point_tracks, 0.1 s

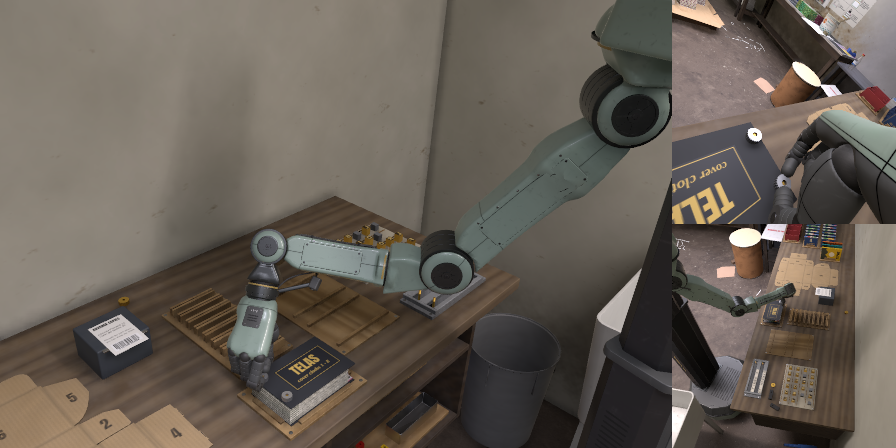R -148 308 1195, -3 87 48, -25 46 -85, 5, tips 21 38 128, 25 71 130, 8 53 78, -13 50 70. Base. Camera 899, 3 -88 -48
0: (257.9, 331.0, 1.137)
1: (262.1, 374.7, 1.206)
2: (257.7, 383.2, 1.185)
3: (0.021, 0.038, 0.128)
4: (0.025, 0.071, 0.130)
5: (0.008, 0.053, 0.078)
6: (-0.013, 0.050, 0.070)
base: (0.000, 0.000, 0.000)

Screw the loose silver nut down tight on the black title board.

0: (258.8, 330.8, 1.140)
1: (263.5, 375.7, 1.205)
2: (257.0, 381.6, 1.190)
3: (0.023, 0.048, 0.124)
4: (0.026, 0.060, 0.125)
5: (0.008, 0.054, 0.076)
6: (-0.013, 0.050, 0.069)
